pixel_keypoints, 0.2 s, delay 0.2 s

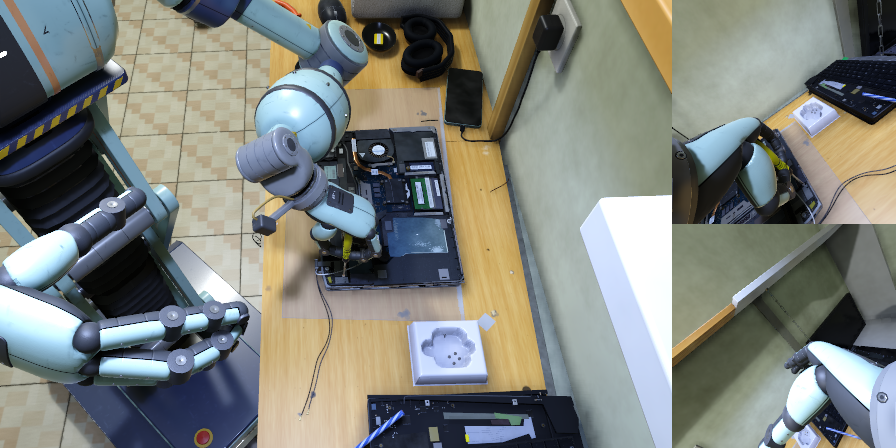R -107 23 369, 68 -37 63, 67 67 -33, 96, tips 15 -12 123, 21 106 124, 4 106 125, -13 107 122. L 18 48 823, -1 59 81, -100 -6 3, 1, tips 18 -34 106, 21 -55 108, 6 -45 63, -10 -43 56. Camera 814, 1 -55 -84

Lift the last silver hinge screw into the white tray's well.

R150685501 L546462505535555484547556484t501490495i500510494m500500500r500500500
